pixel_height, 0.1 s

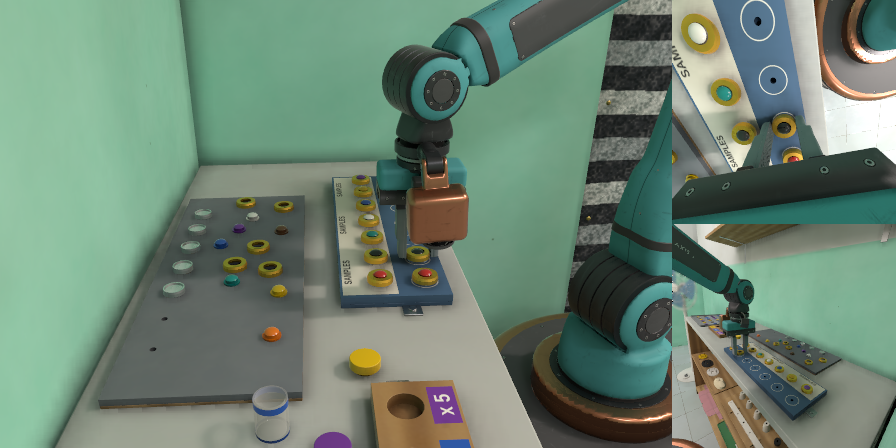R 106 379 744, 0 100 0, 100 0 3, 32. Camera 414, -1 42 91, 100 2 0

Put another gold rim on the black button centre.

R417247033500500500510
